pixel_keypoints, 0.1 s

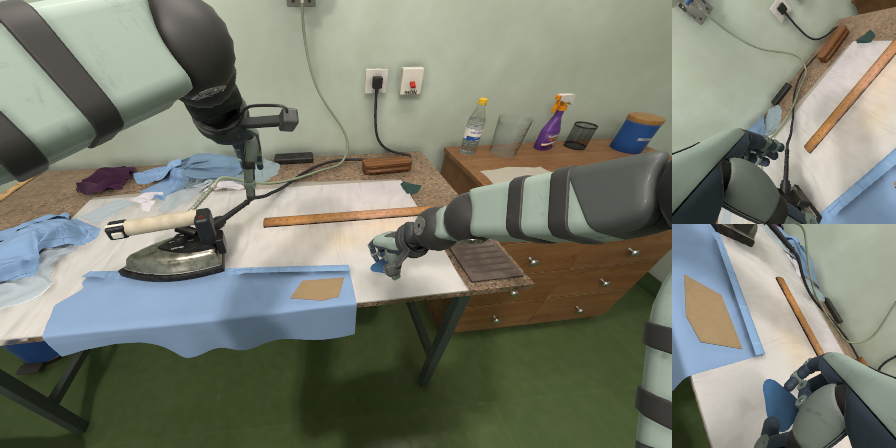R 102 97 612, 0 78 62, -49 -54 69, 21, tips 14 16 90, 14 62 91, 5 38 54, -8 36 48. L -135 -75 459, 0 78 62, 12 62 -78, 81, tips 13 10 103, 18 -89 104, 3 -89 105, -11 -90 102. Camera 1365, 0 -78 -63

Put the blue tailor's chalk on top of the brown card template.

R525505488526574498519562481t500504499i501495499m500500500r500500500 L402316500414455500421410500
